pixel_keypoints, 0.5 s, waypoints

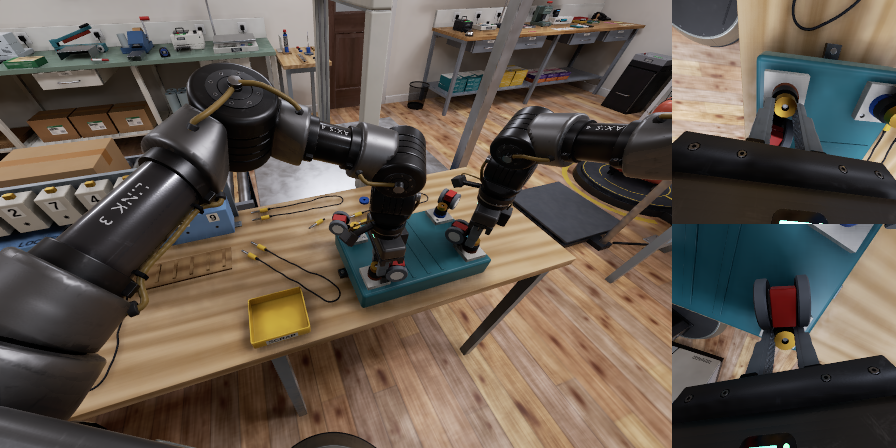R 345 36 666, 0 71 70, 56 -58 59, 24. L 99 95 607, 0 71 70, -19 -69 70, 24. Base. Camera 602, 0 -71 -70

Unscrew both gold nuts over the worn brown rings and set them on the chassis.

R656467491645534483626511501 L546503504528551493553564514 B500500500
